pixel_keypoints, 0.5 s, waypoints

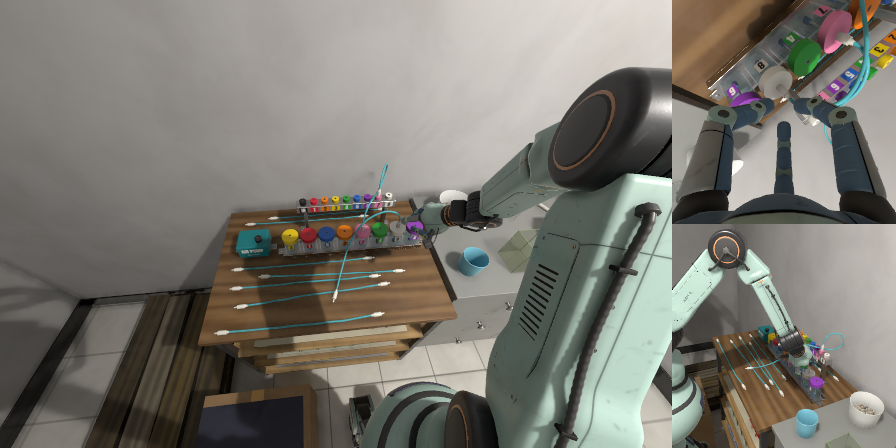R 250 -5 771, -38 11 92, -44 -90 -7, 27, tips 0 -21 147, 18 11 147, -18 11 147. Base. Head -6 50. Camera 1552, 0 -64 -77

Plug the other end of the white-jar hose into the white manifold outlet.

R605466398581497406575481418t500500500i501501500m500501500 B500500500 E497500
